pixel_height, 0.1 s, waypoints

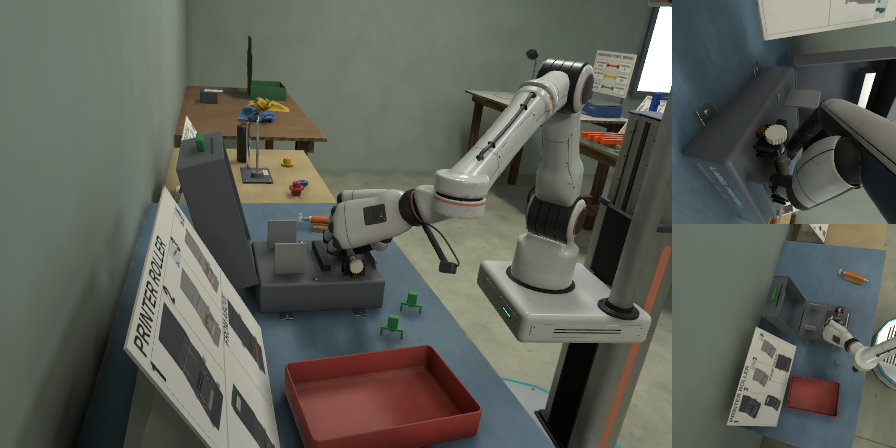R 55 442 988, -16 64 75, -98 1 -21, 1, tips 22 50 176, 23 83 178, 9 62 101, -14 58 90, -30 56 81. Camera 527, 3 37 93, 100 -7 0

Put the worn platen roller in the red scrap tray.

R347240105499500500499t502525491i504475490m500500496r500500496l501501497
